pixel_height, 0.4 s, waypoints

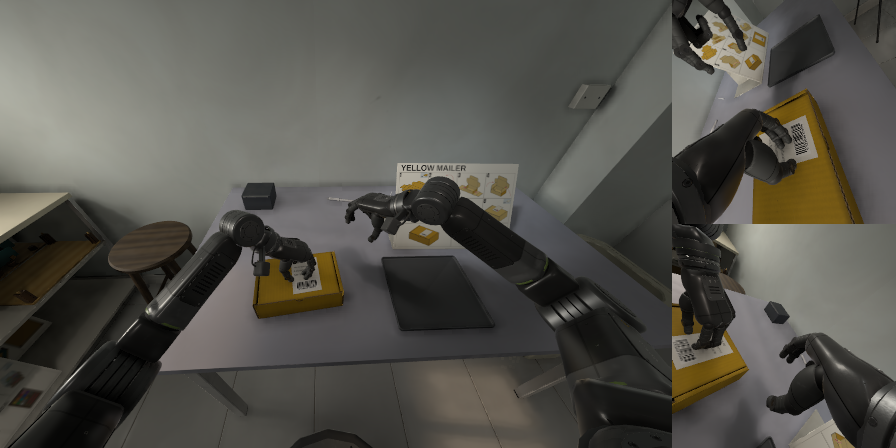R 75 394 450, -19 96 20, -66 -27 70, 62, tips 15 8 125, 24 86 126, 7 85 126, -10 40 66, -21 39 59. L -93 509 377, -3 100 0, -92 -3 -40, 23, tips 15 -27 124, 24 -66 125, 7 -65 125, -10 -40 66, -22 -39 60. Base. Head -15 36. Camera 592, 1 65 76, 100 -2 0

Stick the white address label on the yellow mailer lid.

R360227197500500500499t500500500i500500500m500500500r500500500l500500500 L297277073499500501504t500500500i500496500m500495501r500500500l500500500 B500500500
